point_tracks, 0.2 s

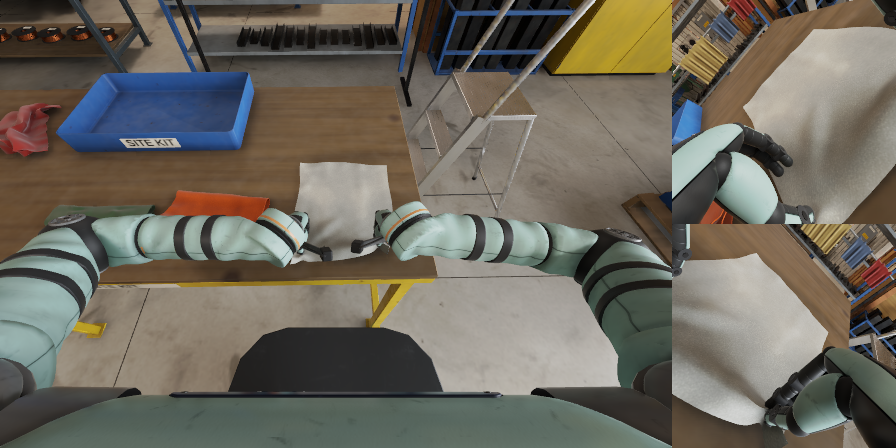R 97 35 587, -4 58 81, 3 -81 59, 0, tips 12 32 105, 18 40 105, 4 40 105. L -75 37 589, 1 55 83, -3 83 -55, 41, tips 12 -12 104, 18 -66 106, 3 -66 105. Base. Head 0 55. Camera 556, 0 -52 -86
0: (388.1, 204.5, 0.489)
1: (377.7, 242.1, 0.581)
2: (377.1, 234.7, 0.593)
3: (0.012, 0.032, 0.105)
4: (0.018, 0.040, 0.105)
5: (0.004, 0.040, 0.105)
10: (294.8, 207.9, 0.489)
11: (300.8, 251.2, 0.573)
12: (303.4, 228.0, 0.606)
13: (0.012, -0.012, 0.104)
14: (0.018, -0.066, 0.106)
15: (0.003, -0.066, 0.105)
base: (0.000, 0.000, 0.000)
head: (0.000, 0.959)

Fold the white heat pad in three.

3: (0.017, 0.065, 0.087)
4: (0.015, 0.020, 0.094)
5: (0.004, 0.030, 0.099)
10: (295.7, 210.4, 0.488)
11: (301.2, 252.5, 0.573)
12: (303.7, 229.4, 0.605)
13: (0.012, -0.013, 0.104)
14: (0.019, -0.066, 0.106)
